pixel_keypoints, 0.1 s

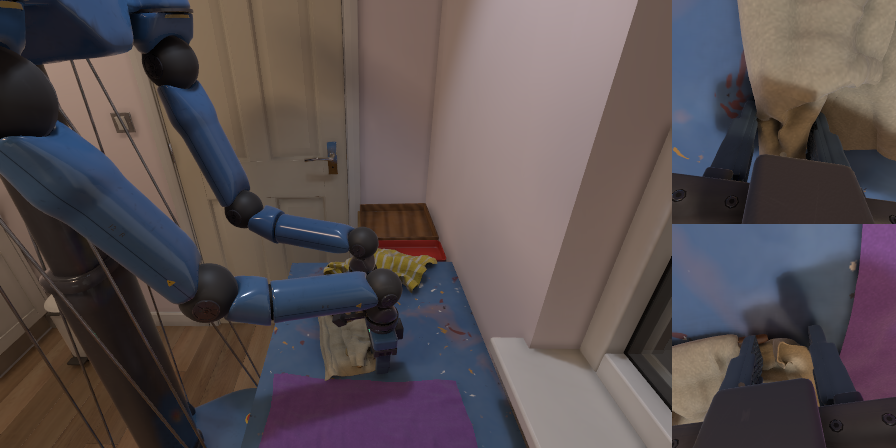R 100 309 807, 4 83 56, 12 55 -83, 43. L 73 239 938, 5 87 48, -99 0 10, 44. Base. Camera 1504, -5 -87 -48

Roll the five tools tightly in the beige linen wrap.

R543646506538679508544719502 L526578500516631499537632500
